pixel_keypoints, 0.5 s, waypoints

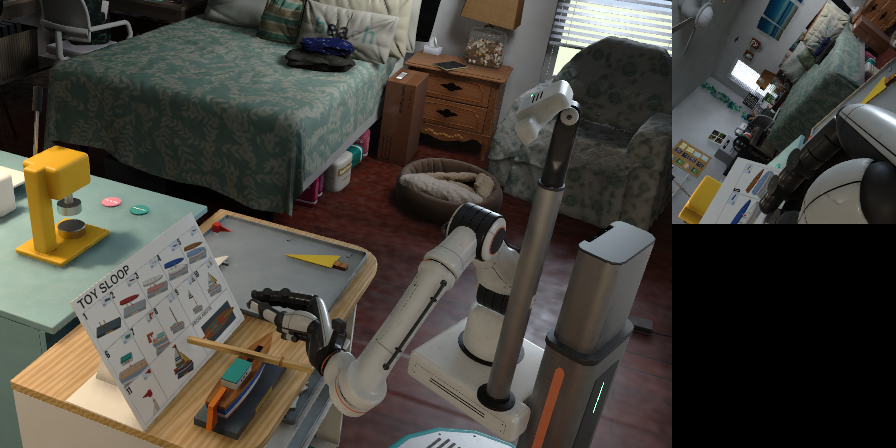R -158 161 1432, -94 -24 23, 32 -41 85, 0, tips 21 58 177, 34 73 178, 9 73 178, -14 58 88, -30 56 80. Base. Camera 1070, 9 -87 -48

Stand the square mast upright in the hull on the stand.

R471610492420629515428608522t500486500i499514499m500515500r500499505l500499505
